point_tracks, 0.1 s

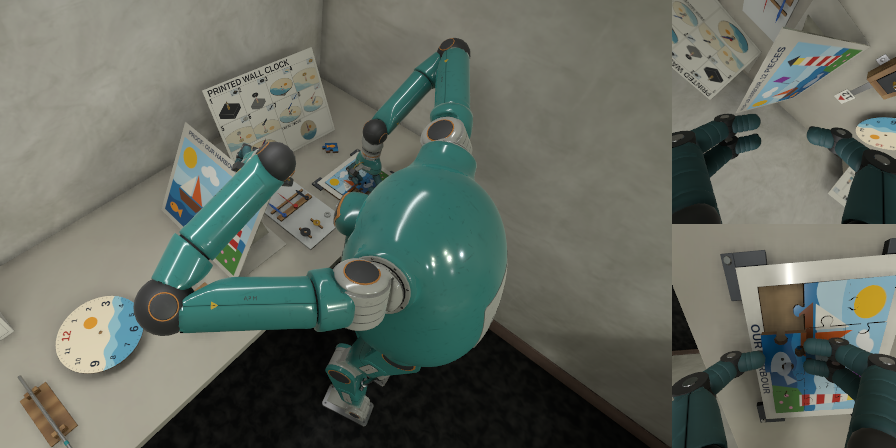R 93 -122 1422, -9 60 79, -73 -58 36, 37, tips 0 -27 129, 12 27 131, -12 27 131. L -220 -98 969, -48 5 87, -20 96 -17, 45, tips 0 31 130, 12 -31 131, -12 -31 131. Base. Camera 1077, 7 -60 -80
0: (368.4, 159.9, 1.326)
1: (369.7, 190.8, 1.411)
2: (356.6, 181.3, 1.432)
3: (0.000, -0.027, 0.129)
4: (0.012, 0.027, 0.131)
5: (-0.012, 0.027, 0.131)
10: (254.2, 171.4, 0.864)
11: (233.6, 193.3, 0.963)
12: (240.6, 165.9, 0.974)
13: (0.000, 0.031, 0.130)
14: (0.012, -0.031, 0.131)
15: (-0.012, -0.031, 0.131)
base: (0.000, 0.000, 0.000)

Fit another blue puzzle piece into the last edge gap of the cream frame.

0: (368.5, 160.1, 1.329)
1: (368.0, 189.8, 1.416)
2: (358.2, 182.7, 1.431)
3: (0.000, -0.023, 0.127)
4: (0.012, 0.023, 0.130)
5: (-0.012, 0.024, 0.130)
10: (254.1, 171.4, 0.864)
11: (233.5, 193.4, 0.963)
12: (240.6, 165.9, 0.974)
13: (0.000, 0.032, 0.130)
